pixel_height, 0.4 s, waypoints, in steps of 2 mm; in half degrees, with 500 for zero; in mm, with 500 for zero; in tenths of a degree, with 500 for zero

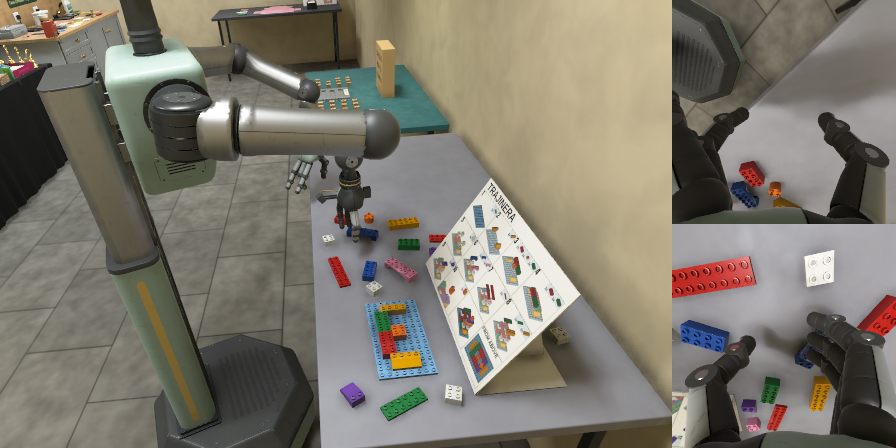R 4 736 1043, 0 100 -1, -21 1 98, 56, tips 0 -41 145, 23 33 147, 0 33 147, -23 33 147. L -121 738 1357, 0 100 1, 68 0 73, 76, tips 0 48 145, 23 -102 129, 0 -46 146, -23 -101 131. Base. Camera 1558, -3 57 82, 100 6 0

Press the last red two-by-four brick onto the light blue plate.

R344209410501546499491t500507499i500498500m500498500r500498500 L313179410500500500499t500500500i500501501m500500500r500497497 B500500500
